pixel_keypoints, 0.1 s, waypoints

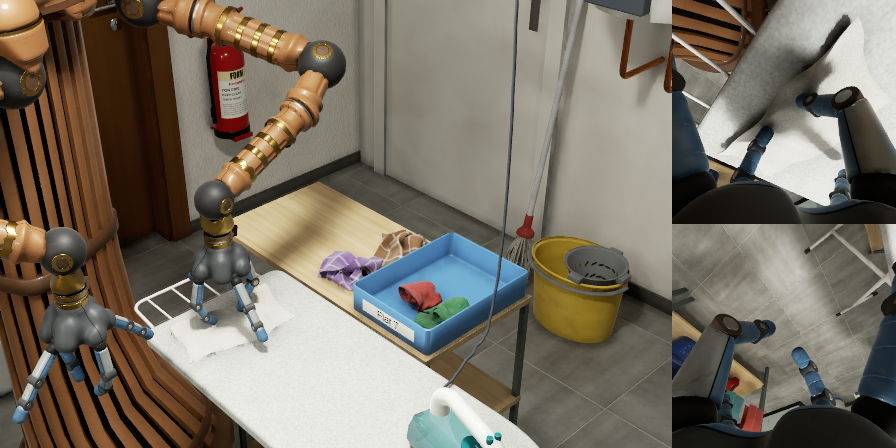R -455 288 1724, 2 86 52, 78 31 -55, 39, tips 0 -29 179, 146 0 157, 0 30 179, -146 0 157. L -241 192 2064, 3 85 52, 80 -34 50, 52, tips 0 35 179, 146 0 157, -1 -36 179, -146 0 157. Base. Camera 2124, -2 -86 -52

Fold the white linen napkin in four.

R243653501244721500264740500i500500500m500500500r500500500 L386562501403621500379637502t500497500i500500500m501503501r500500500 B500500500
